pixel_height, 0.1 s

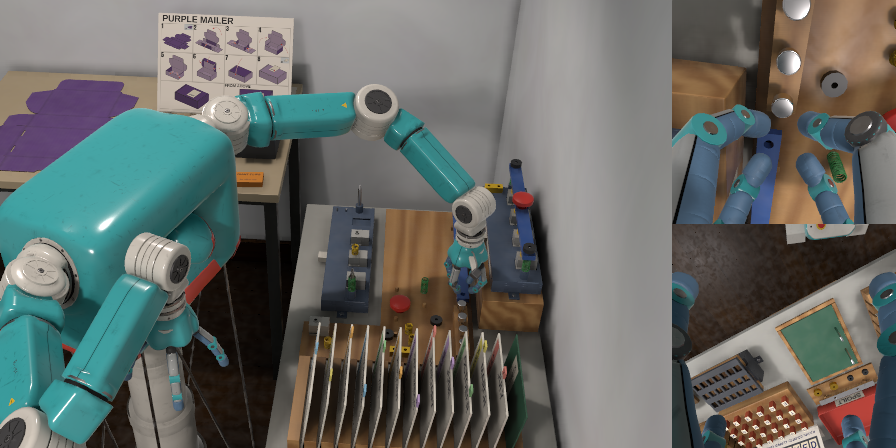R -237 986 890, 0 100 0, 98 0 20, 126, tips 0 -73 123, 72 0 123, 0 72 123, -72 0 123. L 294 1276 1400, 0 100 0, -67 0 -74, 29, tips 0 21 123, 21 0 123, 0 -21 123, -21 0 123. Base. Camera 1388, 1 62 78, 100 -1 0

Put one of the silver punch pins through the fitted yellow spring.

R175366401 L462291089499499499501t500500500i500500500m500500500r500500500 B500500500
